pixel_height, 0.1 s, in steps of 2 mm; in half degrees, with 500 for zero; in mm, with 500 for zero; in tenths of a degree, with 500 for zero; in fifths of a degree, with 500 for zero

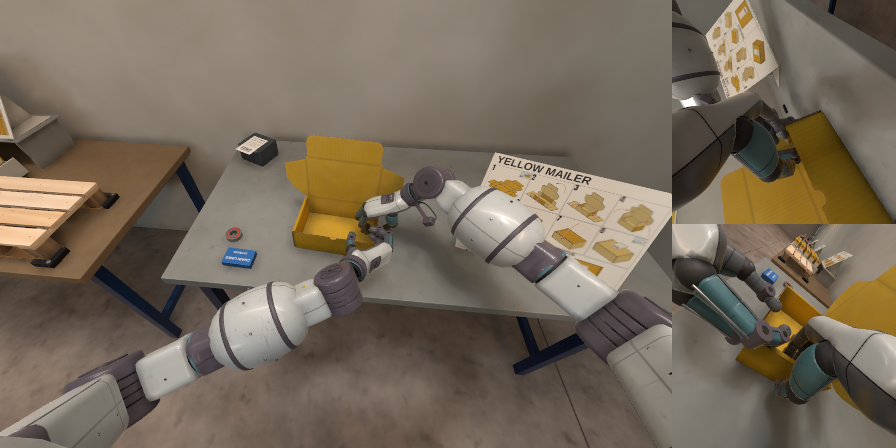R 123 655 542, -4 100 9, -98 -6 20, 27, tips 21 34 153, 29 81 154, 6 81 154. L 78 596 471, -18 33 93, -98 -8 -16, 40, tips 21 -28 153, 30 -88 154, 5 -88 154. Base. Head 3 49. Camera 1498, 0 76 66, 100 0 0

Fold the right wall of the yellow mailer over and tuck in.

R373229420500500500502t500498500i500502501m500502501 L361239441496500506505t500499500i510490501m500500500
